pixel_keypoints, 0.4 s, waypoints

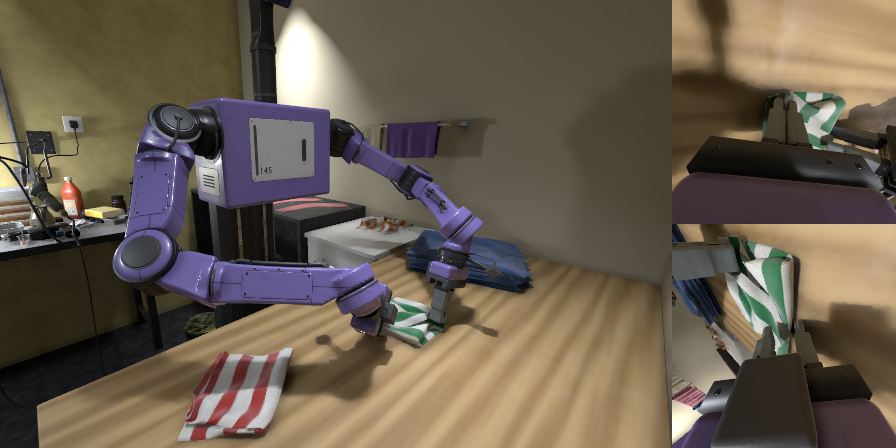R 104 216 668, 35 52 78, -35 84 -41, 30. L 234 210 696, -21 97 8, -73 -11 -68, 6. Base. Camera 1230, 1 -97 -26

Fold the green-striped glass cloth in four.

R532618503549627503542660503 L613560500598636503602634497 B500500500
